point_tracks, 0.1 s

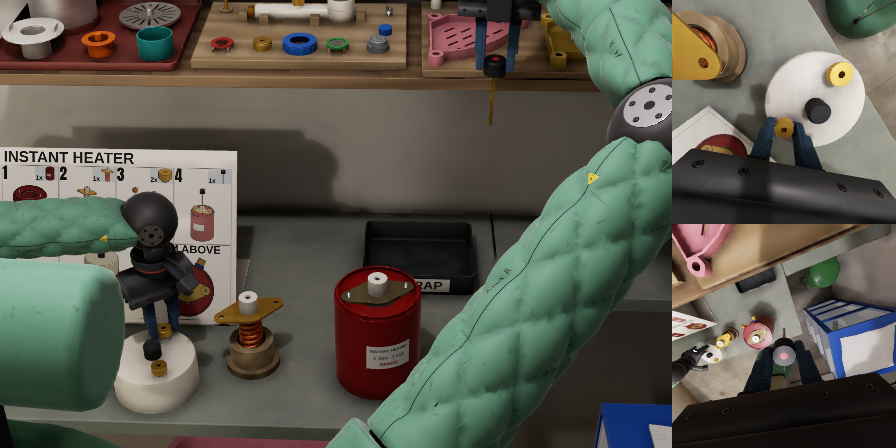R 224 -229 1477, 1 82 57, 98 9 -15, 30. L -279 167 1701, 1 82 57, -85 31 -43, 25. Camera 1182, -2 -82 -57
0: (501.0, -21.8, 1.409)
1: (476.3, 58.6, 1.480)
2: (512.5, 61.0, 1.473)
10: (154.1, 266.7, 1.633)
11: (149.5, 331.1, 1.691)
12: (175.3, 321.2, 1.710)

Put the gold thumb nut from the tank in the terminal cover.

0: (501.2, -22.0, 1.408)
1: (487.2, 59.2, 1.477)
2: (501.6, 60.1, 1.475)
10: (154.5, 267.3, 1.633)
11: (147.4, 332.5, 1.689)
12: (178.0, 320.7, 1.712)
